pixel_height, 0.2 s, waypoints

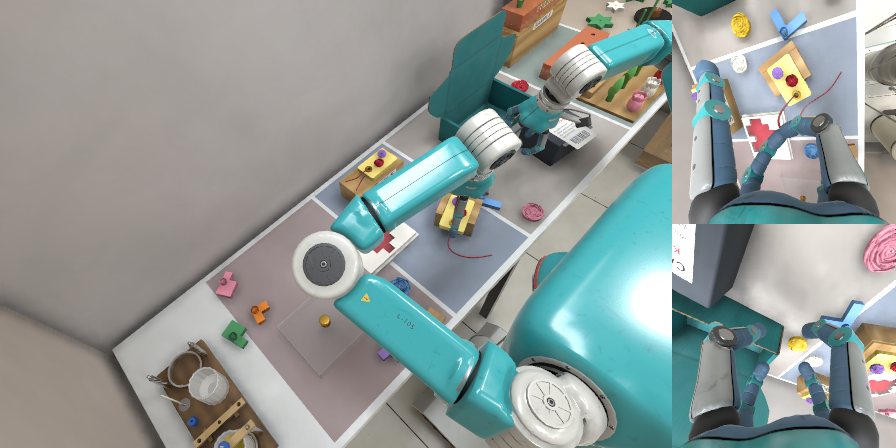R 337 697 678, -21 95 20, -89 -10 -45, 56, tips 0 -35 123, 34 0 123, 0 34 123, -34 0 123. L 165 630 481, 0 95 31, 96 9 -26, 0, tips 0 4 113, 84 0 118, 0 -6 113, -85 0 117. Base. Camera 822, -10 82 56, 99 12 0

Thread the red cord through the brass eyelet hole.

R516137125500500500501t500500500i500500500m500500500r499500500 Lt500494495i502500498m500510493r499500499
